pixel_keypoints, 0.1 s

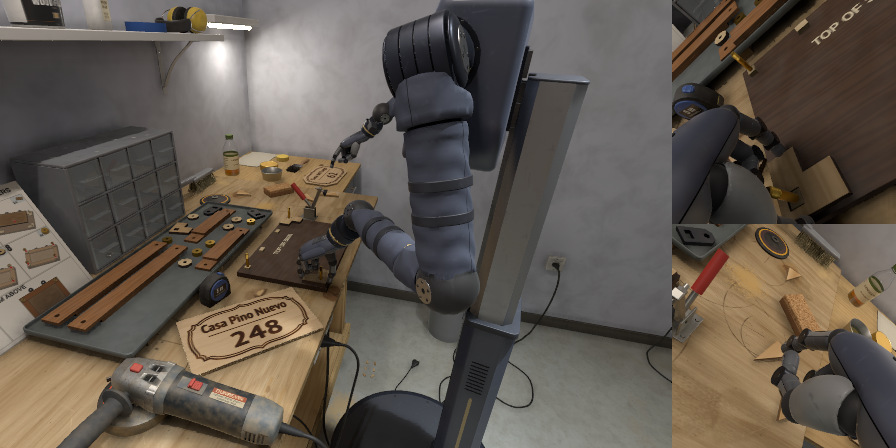R 48 -211 1375, -4 89 45, -97 -15 20, 0, tips 33 78 94, 29 109 122, 5 40 64, -10 38 59, -22 37 54. L -52 135 966, -4 90 44, 97 14 -20, 39, tips 15 -10 124, 15 -83 125, 6 -45 62, -10 -42 56, -22 -42 51. Base. Camera 586, 4 -89 -45

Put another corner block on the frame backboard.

R514364500t500500501i500500500r500500500l500500500 L480515500491580499467573501t500505500i500495500m500500500r499501501l500500500
